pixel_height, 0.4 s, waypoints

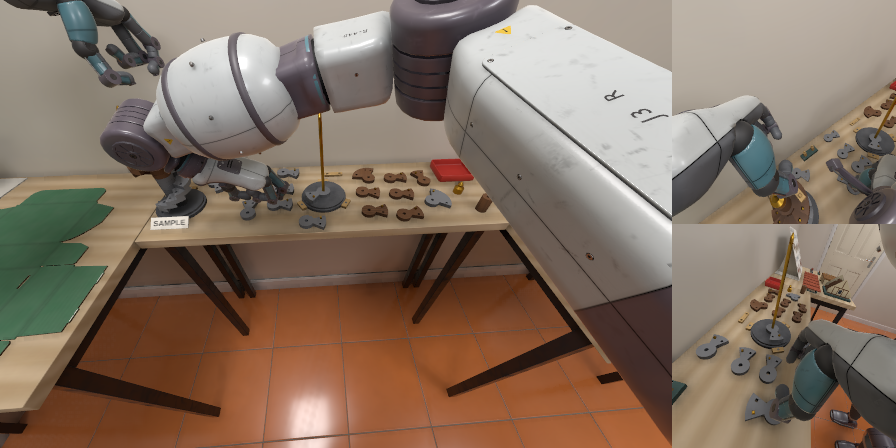R -184 379 434, 2 96 29, 100 -1 -2, 27, tips 25 25 133, 25 91 135, 9 55 93. L -370 141 509, 27 96 -5, -20 1 -98, 26, tips 24 -26 134, 25 -90 135, 8 -54 93. Base. Camera 432, 0 73 68, 100 0 0

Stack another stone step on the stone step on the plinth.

R244206032500525499501t500500500i500501500m500500500 L137071305499510498501t500500500i500499500m500500500 B500500500
